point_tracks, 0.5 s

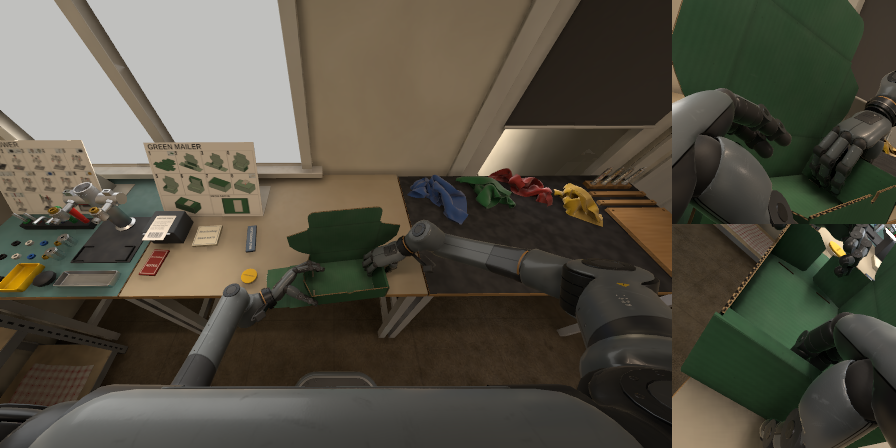R 154 165 784, -1 61 80, -100 3 -3, 36, tips 17 29 123, 27 80 125, 6 83 125, -16 83 121. L -61 189 707, 94 22 28, -15 95 -27, 87, tips 17 9 123, 28 -94 125, 6 -95 125, -17 -93 121. Base. Head 0 52. Camera 1547, 0 -62 -79
0: (385.4, 253.1, 0.689)
1: (386.9, 270.0, 0.785)
2: (371.1, 270.5, 0.783)
3: (0.017, 0.029, 0.123)
4: (0.027, 0.080, 0.125)
5: (0.006, 0.083, 0.125)
6: (-0.016, 0.083, 0.121)
10: (277.5, 277.2, 0.674)
11: (312.9, 300.7, 0.693)
12: (318.6, 266.1, 0.721)
13: (0.017, 0.009, 0.123)
14: (0.028, -0.094, 0.125)
15: (0.006, -0.095, 0.125)
16: (-0.017, -0.093, 0.121)
base: (0.000, 0.000, 0.000)
head: (-0.001, 0.908)

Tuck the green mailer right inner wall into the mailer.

0: (385.3, 253.0, 0.690)
1: (381.8, 270.0, 0.786)
2: (376.1, 270.2, 0.785)
3: (0.021, 0.064, 0.108)
4: (0.025, 0.056, 0.120)
5: (0.006, 0.070, 0.122)
6: (-0.016, 0.075, 0.120)
10: (277.4, 277.7, 0.678)
11: (312.7, 300.9, 0.695)
12: (318.2, 267.1, 0.725)
13: (0.016, 0.008, 0.124)
14: (0.027, -0.093, 0.125)
16: (-0.016, -0.089, 0.121)
head: (-0.002, 0.908)
